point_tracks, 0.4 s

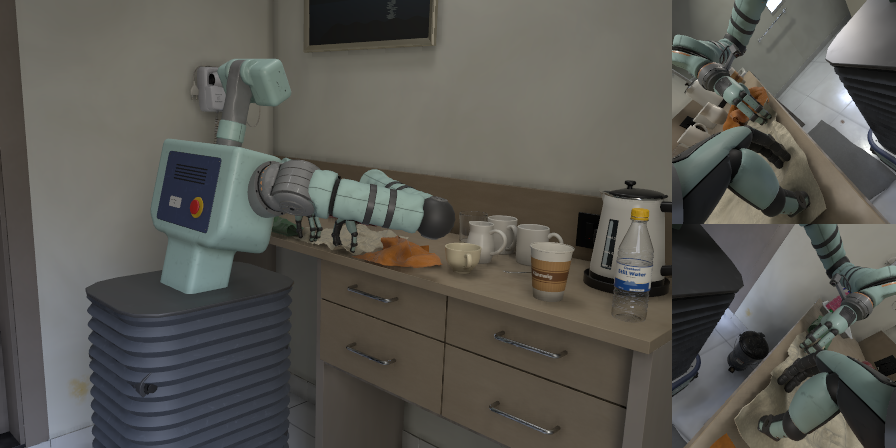R 26 62 1742, -2 98 20, -69 -16 71, 41, tips 13 13 105, 18 66 105, 3 66 105. L -86 36 1866, -2 98 20, -69 -16 71, 40, tips 13 -13 104, 18 -66 105, 3 -66 105. Base. Camera 1259, 2 -98 -20
0: (345.3, 202.3, 1.718)
1: (352.3, 247.7, 1.720)
2: (336.8, 243.7, 1.763)
3: (0.013, 0.013, 0.105)
4: (0.018, 0.066, 0.105)
5: (0.003, 0.066, 0.105)
10: (306.0, 194.7, 1.842)
11: (298.9, 233.6, 1.887)
12: (312.5, 237.1, 1.844)
13: (0.013, -0.013, 0.104)
14: (0.018, -0.066, 0.105)
15: (0.003, -0.066, 0.105)
base: (0.000, 0.000, 0.000)

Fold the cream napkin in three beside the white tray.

0: (345.1, 203.5, 1.718)
1: (351.4, 248.8, 1.723)
2: (337.2, 245.1, 1.762)
3: (0.012, 0.017, 0.104)
4: (0.018, 0.062, 0.105)
5: (0.003, 0.063, 0.105)
10: (305.9, 195.8, 1.842)
11: (299.5, 234.8, 1.885)
12: (311.8, 238.0, 1.847)
13: (0.012, -0.017, 0.104)
14: (0.018, -0.062, 0.105)
15: (0.003, -0.063, 0.105)
